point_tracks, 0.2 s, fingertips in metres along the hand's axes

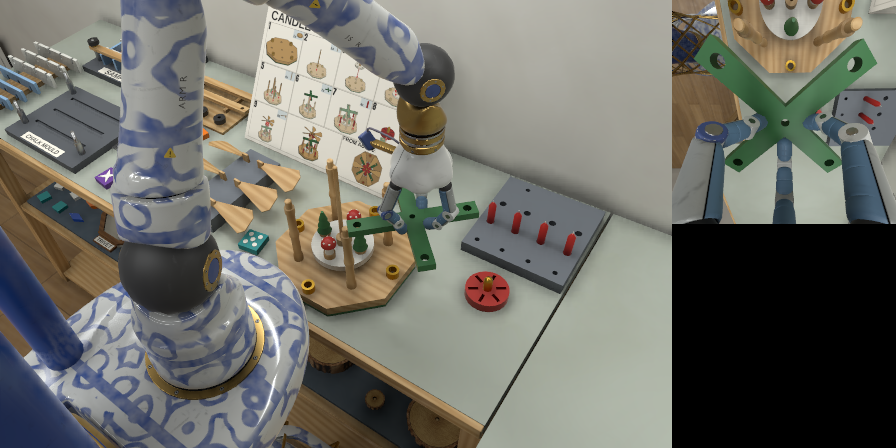R 126 -7 911, 8 69 72, 92 -34 22, 33, tips 0 -29 146, 25 17 147, -12 8 142. Base. Camera 879, -8 -69 -72
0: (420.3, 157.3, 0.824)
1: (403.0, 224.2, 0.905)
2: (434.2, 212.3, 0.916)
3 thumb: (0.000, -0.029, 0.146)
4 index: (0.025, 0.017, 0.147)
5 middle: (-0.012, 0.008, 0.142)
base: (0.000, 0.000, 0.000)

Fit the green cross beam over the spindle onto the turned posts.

0: (398.7, 127.7, 0.838)
1: (387.6, 194.4, 0.920)
2: (409.8, 186.4, 0.929)
3 thumb: (0.000, -0.016, 0.142)
4 index: (0.013, -0.001, 0.140)
5 middle: (-0.010, 0.007, 0.141)
